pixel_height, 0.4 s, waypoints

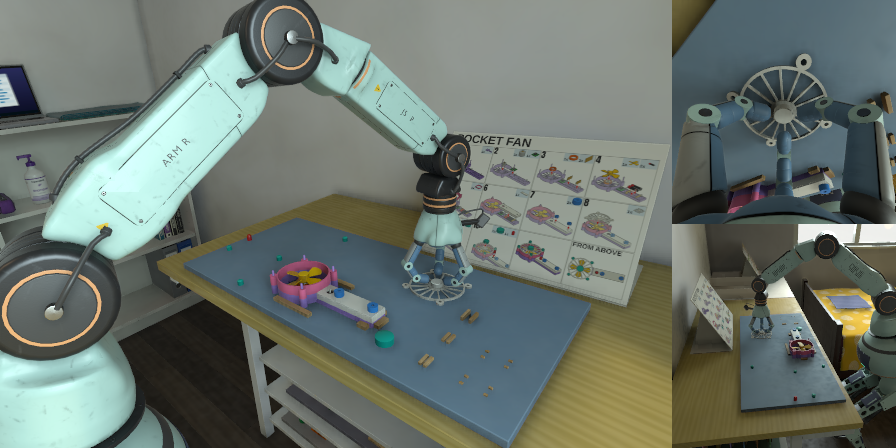R 172 411 708, 0 100 0, -32 0 -95, 33, tips 0 -25 133, 21 12 132, -21 12 132. Base. Camera 441, -2 37 93, 100 6 0

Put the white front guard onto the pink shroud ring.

R436282024500500500501t500500500i500500500m500500500 B500500500
